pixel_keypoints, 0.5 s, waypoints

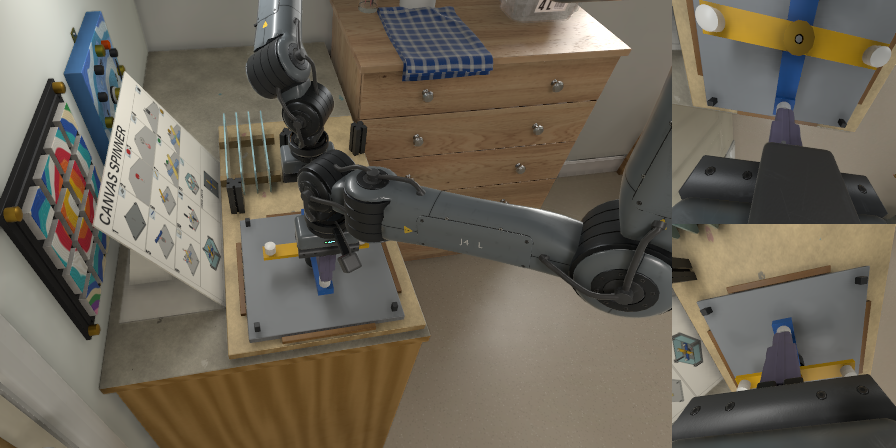R -53 -46 904, -4 67 74, 98 -11 15, 0. L -18 80 793, -4 67 74, 98 -11 16, 0. Base. Camera 1572, 4 -67 -74

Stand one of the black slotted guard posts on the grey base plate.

R475366487470442488480440488 L492491455496563460484565460 B500500500
